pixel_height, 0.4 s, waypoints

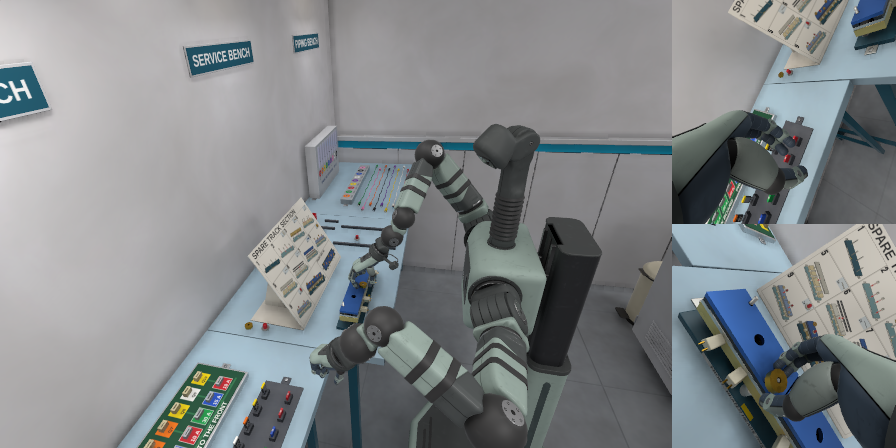R 46 760 962, 1 100 0, -100 1 4, 29, tips 12 17 104, 20 59 105, 4 59 105, -8 35 49. L -53 691 553, 0 100 0, 76 0 -65, 24, tips 13 -21 104, 19 -57 105, 5 -57 105, -8 -34 55. Base. Camera 842, -3 48 88, 100 6 0

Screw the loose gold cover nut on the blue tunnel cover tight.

R362284084500406501501t500500499i500500500m501501500r500499505 L329375152500500500501t499501500i500500500m500500499r500500500 B499501500
